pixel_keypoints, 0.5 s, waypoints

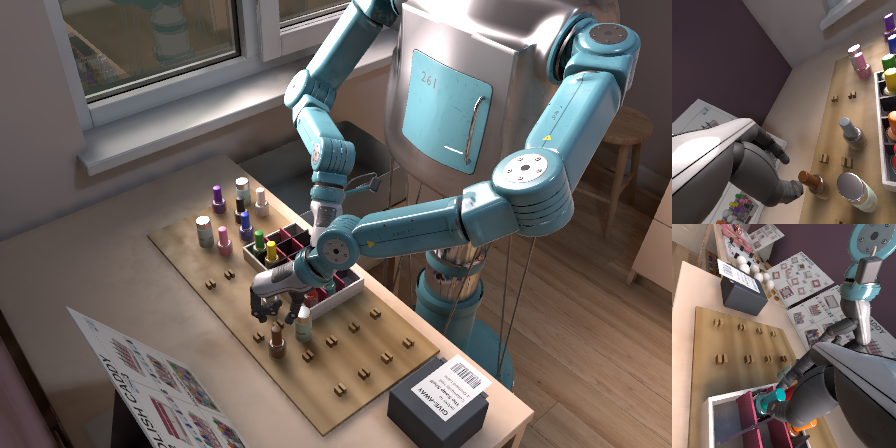R -16 92 1189, -3 80 60, -18 59 -79, 8, tips 15 30 124, 15 60 126, 7 45 63. L -104 160 1058, -6 76 65, 100 6 3, 17, tips 15 -24 125, 15 -69 126, 6 -43 74. Base. Camera 922, 1 -76 -64

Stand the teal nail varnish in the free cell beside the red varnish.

R491484489492549493489569485t500493500i499510500m500501504 L439569509448643508430642508t500500500i500500500m500500500 B500500500
